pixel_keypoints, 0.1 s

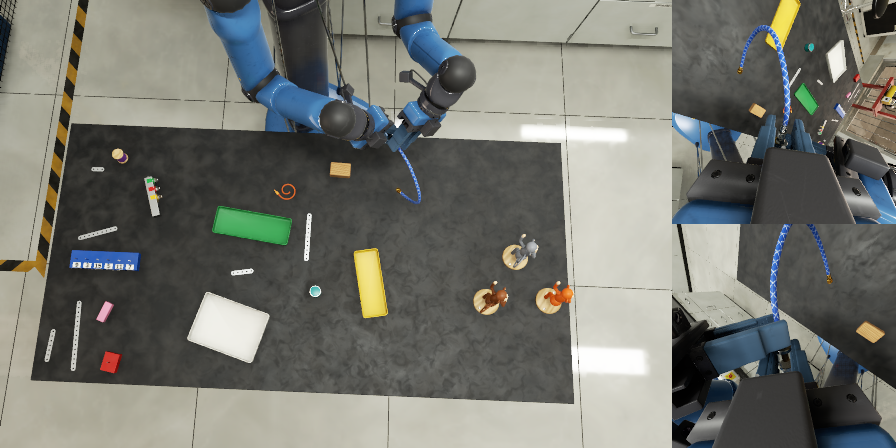R 126 -216 1275, 55 -1 83, -68 57 46, 21. L 148 -190 1261, -45 53 71, -75 21 -63, 25. Base. Camera 1516, 0 -22 -98

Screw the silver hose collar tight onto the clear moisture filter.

R526353500555361504548368497 L591327500558379507564377494 B500500500
